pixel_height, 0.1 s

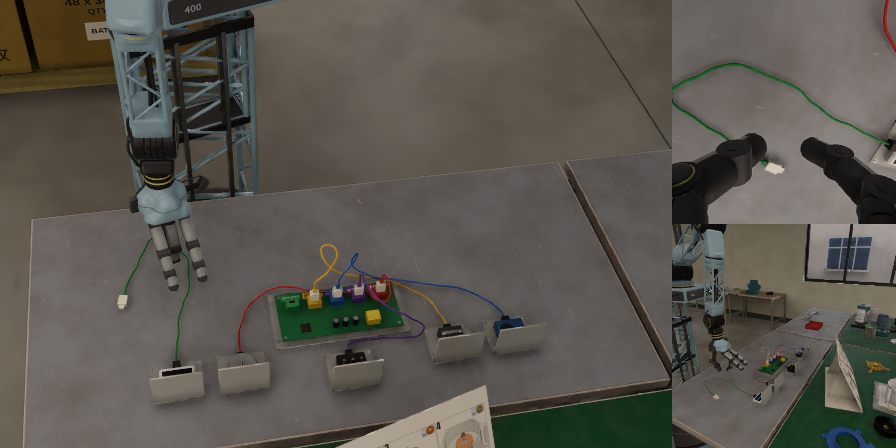R -294 1445 1236, 0 99 -13, 47 -12 -88, 30, tips 0 -28 176, 30 125 157, 0 25 178, -30 125 157. Camera 1569, 3 74 67, 100 -4 0

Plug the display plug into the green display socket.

R149253118500465506501t500500500i500499500m500500500r500500500
